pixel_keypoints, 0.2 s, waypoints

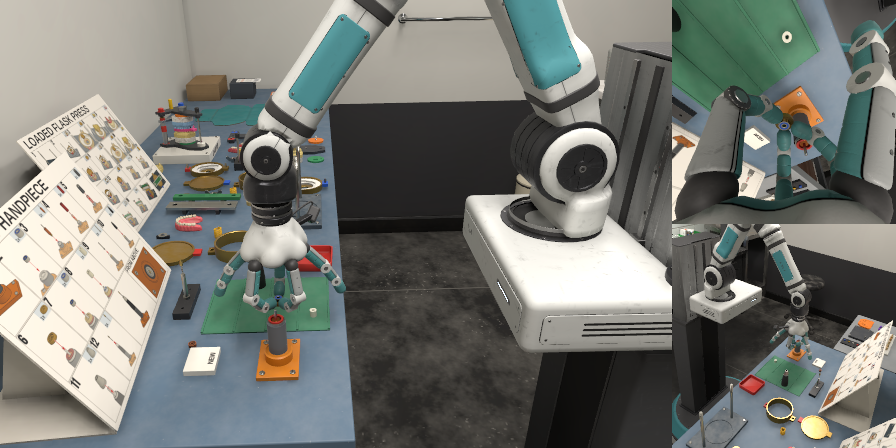R -92 125 840, 1 90 44, 3 44 -90, 17, tips 0 -16 132, 99 -32 140, 10 14 132, -10 13 132, -98 -32 140. Base. Camera 558, -1 -90 -44

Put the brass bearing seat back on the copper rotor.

R433504444440603440438616455t500514488i497502502m492488490r509489489l503501502 B500500500
